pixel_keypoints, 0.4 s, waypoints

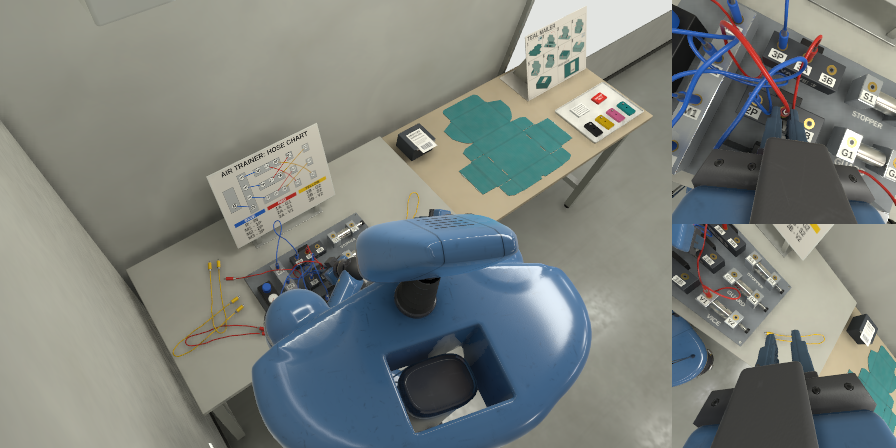R 269 2 1582, -50 -2 87, 12 -99 4, 22. L -39 164 1694, -46 12 88, 64 -64 42, 12. Base. Camera 1586, 4 -53 -85

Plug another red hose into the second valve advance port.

R606501500 L504567500492563501484575499 B500500500
